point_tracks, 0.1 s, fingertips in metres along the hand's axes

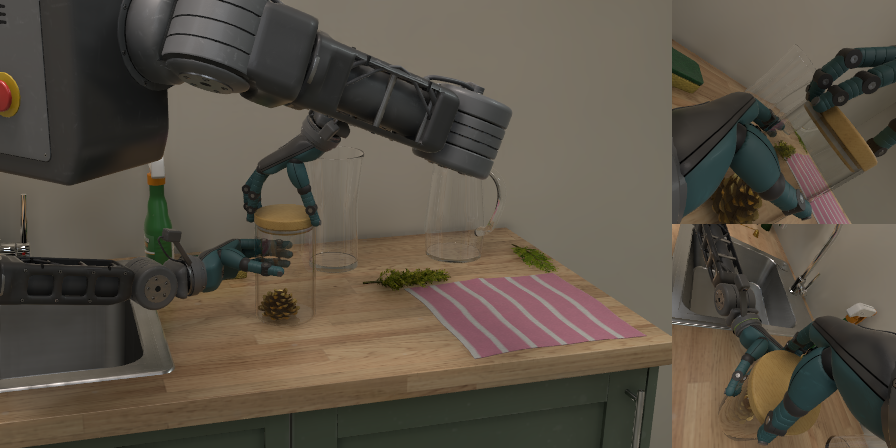R -88 -13 1575, -1 96 29, -95 -10 30, 93, tips 13 -11 123, 22 97 127, 5 98 126, -11 96 122. L -91 57 1611, 100 6 -4, -6 32 -95, 95, tips 15 11 123, 20 -100 126, 4 -98 126, -13 -97 123. Base. Camera 631, 1 -96 -30
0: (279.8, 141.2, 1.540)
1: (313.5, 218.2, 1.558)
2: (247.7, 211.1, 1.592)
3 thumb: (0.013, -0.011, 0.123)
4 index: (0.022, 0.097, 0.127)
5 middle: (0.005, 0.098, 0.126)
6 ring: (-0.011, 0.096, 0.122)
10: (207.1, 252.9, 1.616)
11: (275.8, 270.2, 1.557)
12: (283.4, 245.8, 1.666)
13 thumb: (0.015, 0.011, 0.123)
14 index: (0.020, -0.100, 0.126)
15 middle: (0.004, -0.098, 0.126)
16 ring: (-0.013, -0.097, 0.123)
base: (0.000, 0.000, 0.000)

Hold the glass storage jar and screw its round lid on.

0: (278.6, 148.3, 1.544)
1: (306.9, 225.2, 1.561)
2: (251.6, 217.9, 1.596)
3 thumb: (0.016, 0.032, 0.126)
4 index: (0.021, 0.079, 0.129)
5 middle: (0.004, 0.084, 0.125)
6 ring: (-0.012, 0.091, 0.122)
10: (206.6, 253.8, 1.614)
11: (275.9, 269.6, 1.562)
12: (282.6, 247.7, 1.657)
13 thumb: (0.007, -0.017, 0.125)
14 index: (0.020, -0.089, 0.128)
15 middle: (0.005, -0.084, 0.125)
16 ring: (-0.011, -0.089, 0.124)
